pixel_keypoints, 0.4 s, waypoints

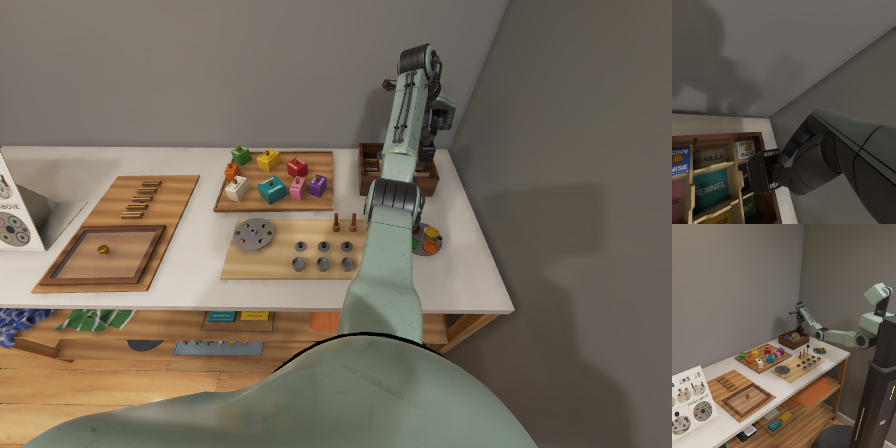R 292 -268 808, 13 73 67, 75 -52 42, 0, tips 19 43 148, 22 69 150, 8 52 78, -13 46 75. Base. Head 20 52. Camera 624, 0 -62 -78

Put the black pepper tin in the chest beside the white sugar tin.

R595322526589383522593379522t502517495i503483494m500500500r500501500 B500500500 E499500
